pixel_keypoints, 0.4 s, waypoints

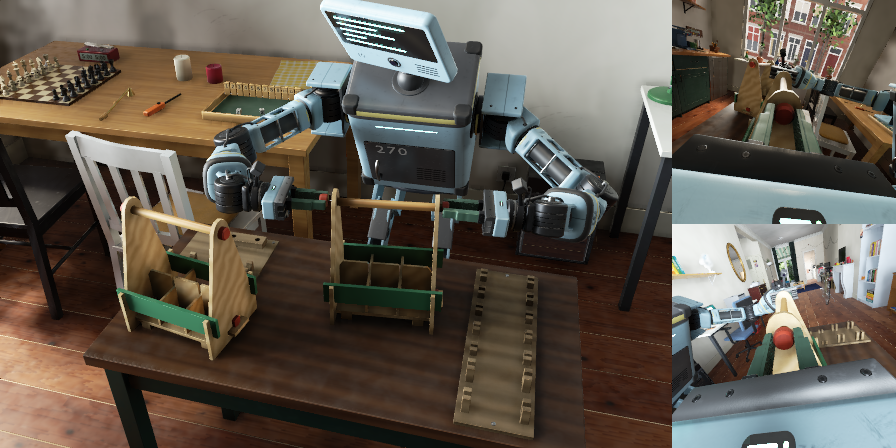R -31 -52 1386, 99 7 -14, -16 56 -81, 27. L 240 -33 1346, -99 -10 12, 15 -56 82, 27. Base. Camera 1010, -2 -83 -56

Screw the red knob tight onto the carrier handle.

R437458500491460492489468508 L668484500611472492611479508 B500500500
